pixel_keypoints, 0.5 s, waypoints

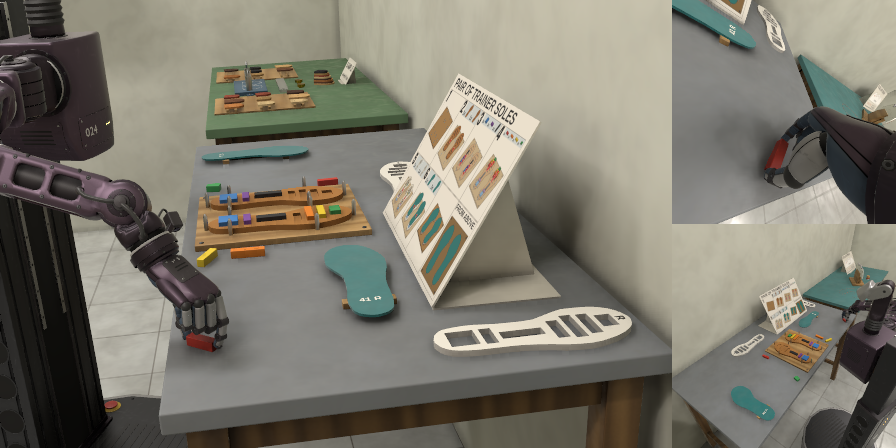R -179 151 1029, 5 94 34, 86 14 -50, 26, tips 13 12 104, 13 65 105, 5 36 59, -8 34 53, -18 33 47. Base. Camera 502, -5 -94 -34

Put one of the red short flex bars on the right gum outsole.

R356524495357644491375651499t501515498i501486498m500500496r500500497l500500497 B500500500
